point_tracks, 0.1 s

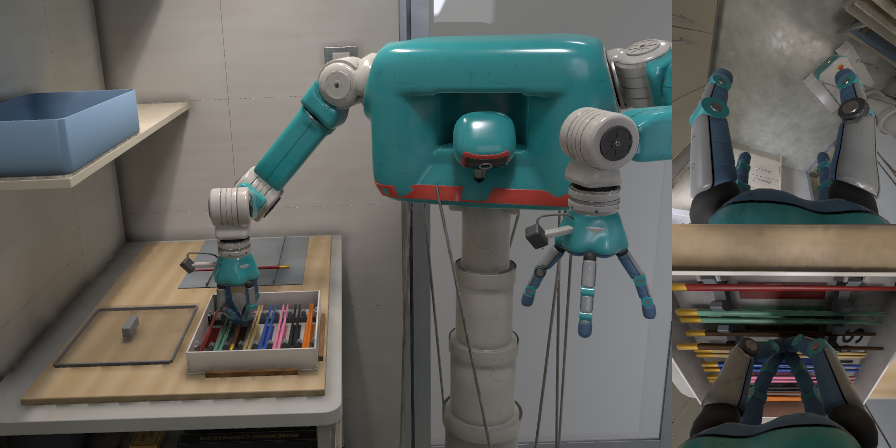R -178 173 1321, 4 96 29, 71 -23 67, 3, tips 0 -8 121, 9 0 122, 0 9 123, -9 0 123. L 320 102 907, 4 95 30, -94 -7 34, 126, tips 0 73 123, 73 0 123, 0 -73 123, -73 0 123. Base. Camera 1387, -4 -96 -29
0: (234.1, 255.5, 1.286)
1: (234.2, 318.4, 1.314)
2: (244.1, 314.4, 1.329)
3: (0.000, -0.008, 0.121)
4: (0.009, 0.000, 0.122)
5: (0.000, 0.009, 0.123)
6: (-0.009, 0.000, 0.123)
10: (592.0, 212.9, 0.872)
11: (526.9, 297.3, 0.932)
12: (648.2, 309.2, 0.882)
13: (0.000, 0.073, 0.123)
14: (0.073, 0.000, 0.123)
15: (0.000, -0.073, 0.123)
16: (-0.073, 0.000, 0.123)
base: (0.000, 0.000, 0.000)

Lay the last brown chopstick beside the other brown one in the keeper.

0: (234.4, 260.4, 1.289)
1: (235.7, 322.8, 1.317)
2: (244.3, 319.2, 1.331)
3: (0.000, -0.002, 0.118)
4: (-0.003, 0.000, 0.116)
5: (0.000, -0.003, 0.116)
6: (0.003, 0.000, 0.116)
10: (592.1, 212.9, 0.872)
11: (526.9, 297.3, 0.932)
12: (648.2, 309.2, 0.882)
